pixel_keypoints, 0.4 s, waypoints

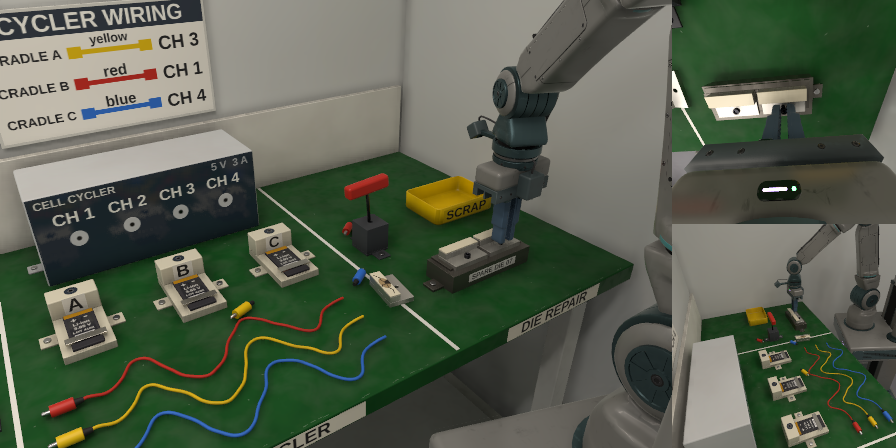R 263 14 871, 1 88 48, 84 -26 47, 9. Camera 489, -2 -88 -47

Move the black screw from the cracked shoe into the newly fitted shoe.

R675411504659518506669513501
